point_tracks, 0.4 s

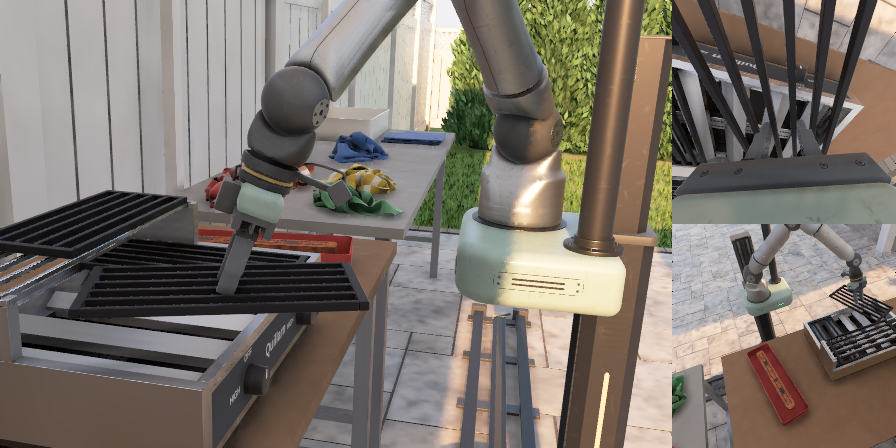R -129 64 836, -37 91 19, 14 26 -96, 36. Camera 441, 3 -97 -26
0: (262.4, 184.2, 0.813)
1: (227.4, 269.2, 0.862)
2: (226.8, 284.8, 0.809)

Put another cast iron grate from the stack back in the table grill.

0: (193.7, 206.7, 0.797)
1: (164.2, 294.3, 0.839)
2: (158.2, 300.2, 0.820)
